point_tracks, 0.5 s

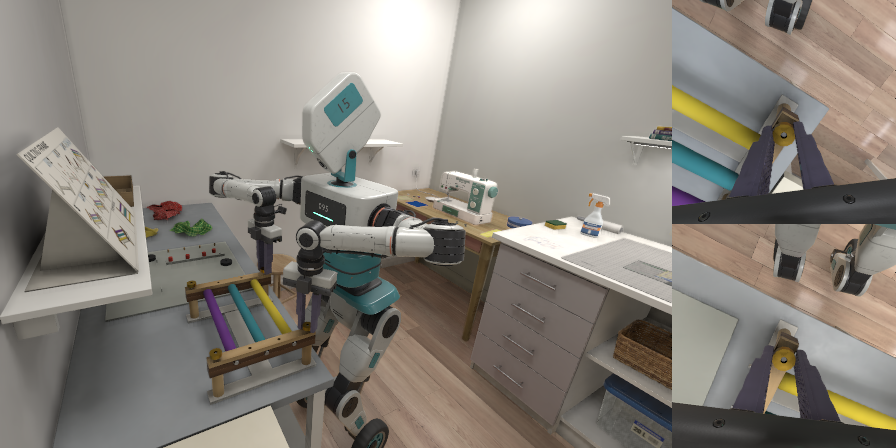R -247 154 1175, -7 93 35, 73 29 -62, 27. L -76 269 903, -7 93 35, 94 18 -29, 25. Base. Camera 709, 7 -93 -35
0: (263.5, 235.5, 1.132)
1: (259.7, 264.9, 1.189)
2: (267.8, 269.9, 1.160)
10: (308.5, 284.6, 0.861)
11: (314.4, 326.1, 0.896)
12: (298.9, 321.6, 0.909)
base: (0.000, 0.000, 0.000)

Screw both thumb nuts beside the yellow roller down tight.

0: (263.5, 235.6, 1.132)
1: (266.2, 265.1, 1.192)
2: (261.2, 269.9, 1.157)
10: (308.6, 285.2, 0.860)
11: (307.0, 328.6, 0.886)
12: (306.3, 320.2, 0.919)
